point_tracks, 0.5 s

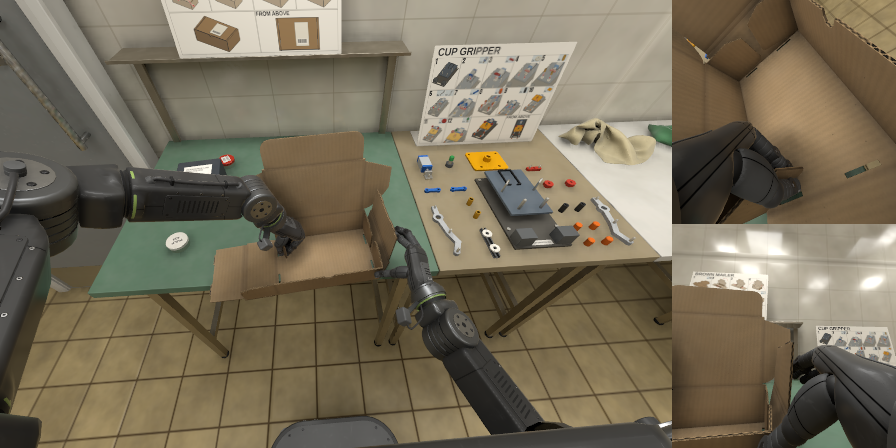R 106 60 602, -61 -19 77, 31 -95 1, 81, tips 11 -13 102, 17 88 104, 3 89 105, -11 90 102, -23 85 87. L -124 68 686, -33 66 68, -85 10 -51, 0, tips 14 -30 104, 17 -41 105, 4 -42 104, -10 -41 102, -23 -39 92. Base. Camera 1438, 0 -64 -77
0: (433.2, 268.0, 0.510)
1: (377.0, 272.7, 0.601)
2: (391.4, 228.4, 0.603)
3: (0.011, -0.013, 0.102)
4: (0.017, 0.088, 0.104)
5: (0.003, 0.089, 0.105)
6: (-0.011, 0.090, 0.102)
7: (-0.023, 0.085, 0.087)
10: (296.0, 217.8, 0.605)
11: (280.7, 251.1, 0.681)
12: (288.4, 249.8, 0.691)
13: (0.014, -0.030, 0.104)
14: (0.017, -0.041, 0.105)
15: (0.004, -0.042, 0.104)
16: (-0.010, -0.041, 0.102)
17: (-0.023, -0.039, 0.092)
base: (0.000, 0.000, 0.000)

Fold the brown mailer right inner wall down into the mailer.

0: (432.3, 267.2, 0.511)
1: (376.5, 272.1, 0.603)
2: (390.8, 227.8, 0.604)
3: (0.014, -0.007, 0.104)
4: (0.019, 0.091, 0.104)
7: (-0.024, 0.088, 0.086)
10: (295.6, 221.3, 0.616)
11: (279.3, 254.4, 0.689)
12: (286.9, 253.4, 0.699)
13: (0.014, -0.047, 0.099)
14: (0.017, -0.034, 0.102)
15: (0.004, -0.041, 0.104)
17: (-0.023, -0.040, 0.092)
